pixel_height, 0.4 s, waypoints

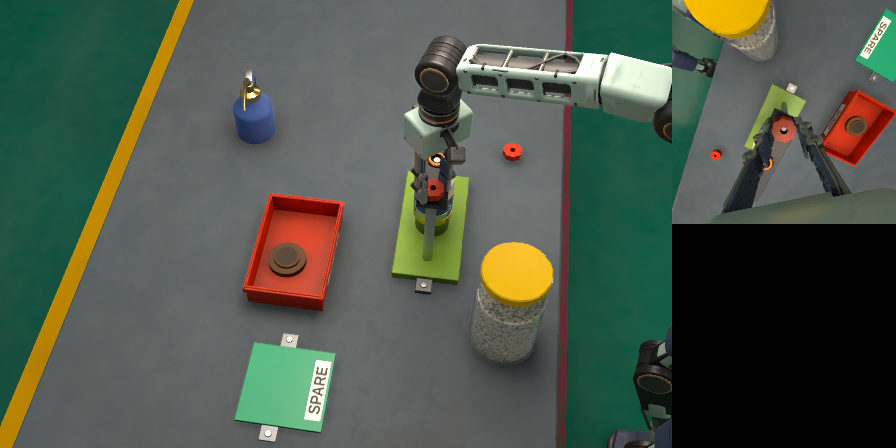R 122 1177 945, 0 100 0, -85 0 -52, 37. Camera 1416, -3 80 59, 100 4 0

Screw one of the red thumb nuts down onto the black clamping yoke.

R432185239500602500463
